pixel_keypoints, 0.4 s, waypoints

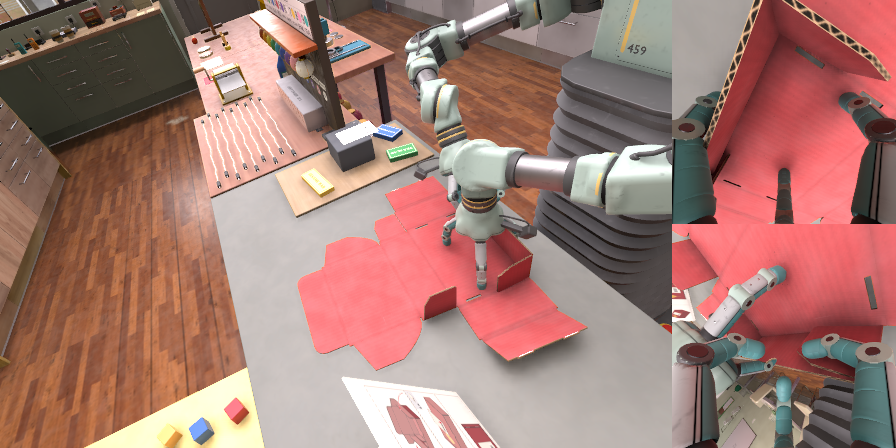R 305 -32 783, 36 93 4, 77 -32 55, 46, tips 0 -31 132, 27 14 133, -27 16 132. L 302 63 767, 28 68 68, -21 73 -65, 134, tips 0 74 146, 66 -38 147, -66 -37 146. Base. Camera 650, -23 -70 -68

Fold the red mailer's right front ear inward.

R611397514620481511638466515t500500500i498502500m500499500 L640496517645594524641516507t500490502i491505503m506504503 B500500500
